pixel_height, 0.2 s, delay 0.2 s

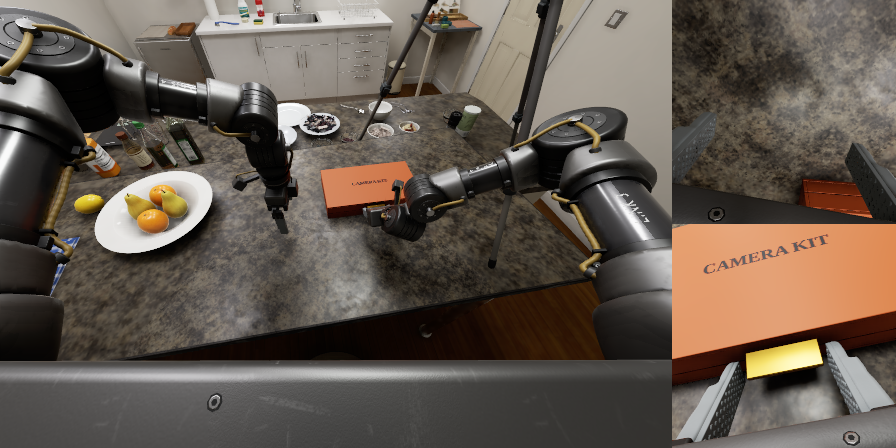R 134 560 460, -12 66 74, 99 0 16, 69. L -140 492 396, 1 100 0, -3 0 100, 110. Base. Head 0 54. Camera 601, 0 81 59, 100 0 0

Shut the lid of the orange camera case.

R377209049499500500540 L285211110 B500500500
